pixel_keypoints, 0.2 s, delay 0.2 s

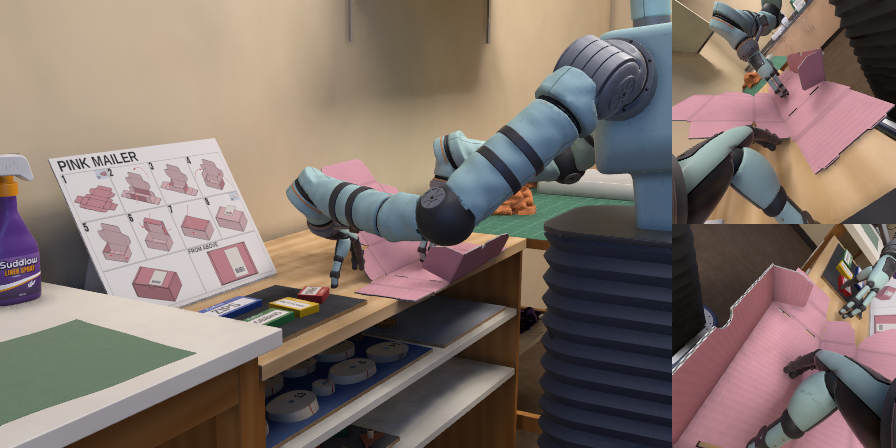R 224 54 1862, 25 83 50, -68 52 -52, 81, tips 13 -10 103, 17 87 104, 4 88 105. L 20 95 1662, 4 97 25, -42 24 -88, 81, tips 13 16 100, 18 -95 101, 3 -96 102. Base. Camera 1196, 0 -98 -19

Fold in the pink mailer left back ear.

R595476501622526501593568502t500500500i502510496m501522495 L496484530488587531510562529t500500500i500500500m500500500 B500500500
